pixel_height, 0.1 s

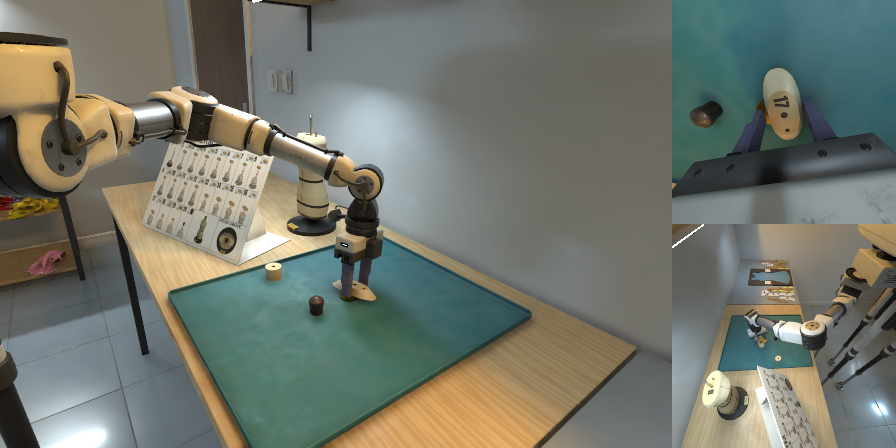R 48 427 709, -7 99 -9, 60 11 80, 53. Base. Camera 447, 1 37 93, 100 -2 0

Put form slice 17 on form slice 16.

R354285020500500500497 B500500500
